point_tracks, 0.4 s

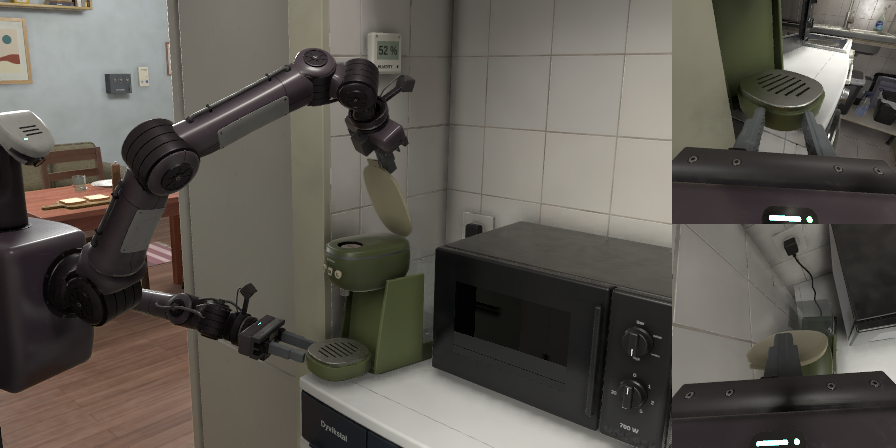R 100 -110 1250, 31 58 75, 63 47 -62, 0. L -63 253 1318, 92 24 -32, -37 22 -90, 43. Camera 588, -1 -97 -23
0: (371.2, 120.7, 1.160)
1: (384.3, 162.7, 1.256)
2: (391.5, 167.0, 1.244)
10: (250.8, 331.9, 1.356)
11: (296.7, 356.0, 1.289)
12: (309.8, 343.6, 1.346)

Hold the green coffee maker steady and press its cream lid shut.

0: (338.3, 140.2, 1.150)
1: (354.1, 186.6, 1.238)
2: (361.8, 189.7, 1.225)
10: (252.3, 332.2, 1.356)
11: (298.4, 356.4, 1.290)
12: (311.2, 344.0, 1.347)
